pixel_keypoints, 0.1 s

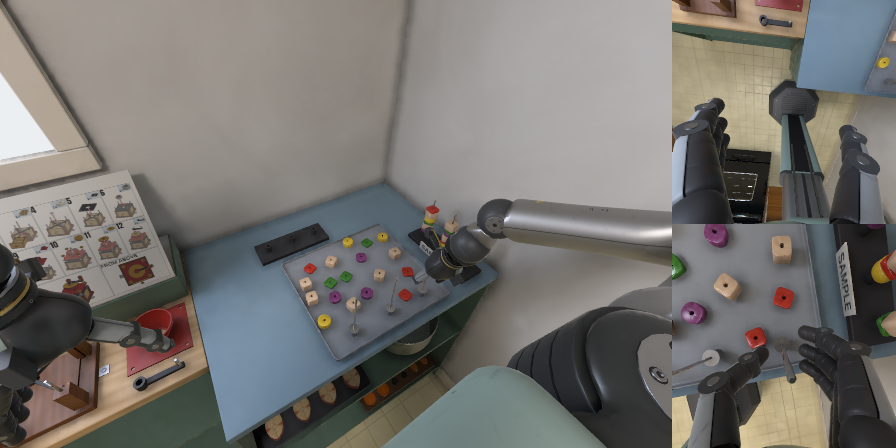R 255 144 785, -8 44 89, 91 -34 25, 34, tips 0 -27 145, 23 25 147, 0 25 147, -23 25 147. L -291 182 340, 0 75 67, 85 -35 39, 126, tips 0 76 145, 23 -74 147, 0 -74 147, -23 -74 147. Base. Head -32 42. Camera 728, 0 -74 -67

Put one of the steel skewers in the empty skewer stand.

R608555500583580501597571499t500503501i500500500m500498501r500500500 L185649499 B500500500
